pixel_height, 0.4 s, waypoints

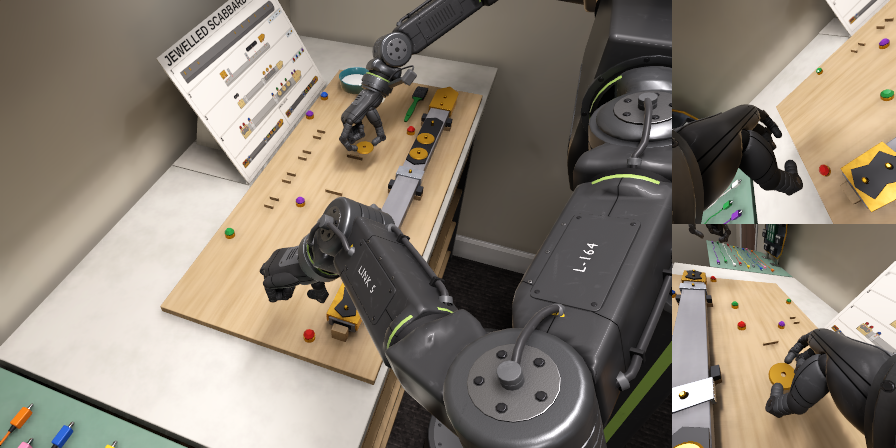R 39 677 875, 16 91 -39, -93 0 -38, 20, tips 14 16 91, 14 60 92, 5 37 55, -8 35 49, -18 34 44. L -75 617 466, 0 100 0, 93 0 -37, 22, tips 14 -15 90, 13 -64 91, 5 -36 62, -8 -34 55, -17 -33 50. Base. Camera 744, -2 71 70, 100 3 0

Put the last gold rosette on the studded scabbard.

R400125078500515499485t500505498i501491497m500500498r499501499l500500500 L295292128t500500500i500500501m500500500l500500499 B500500500
